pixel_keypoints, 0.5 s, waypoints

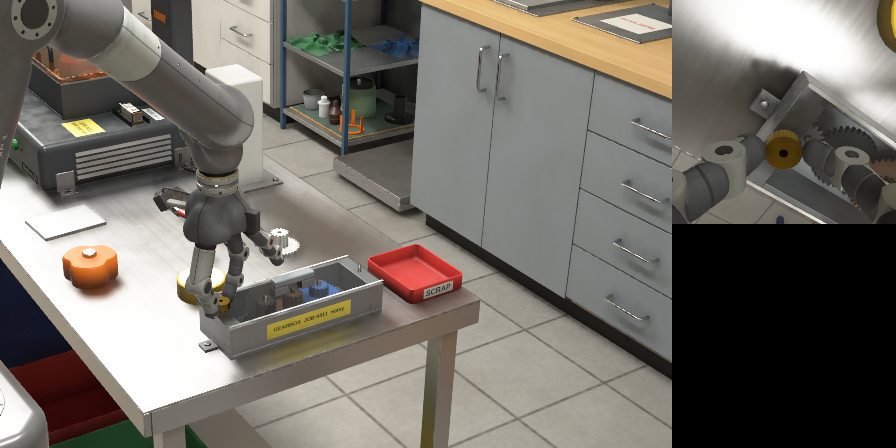R -171 106 1660, -2 90 44, 42 -39 82, 26, tips 0 -26 176, 30 121 160, 0 23 178, -30 124 158. Camera 919, 2 -90 -44

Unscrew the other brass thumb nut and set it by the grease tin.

R383497500385612504385599496t500510497i500489509m500486496r500488509
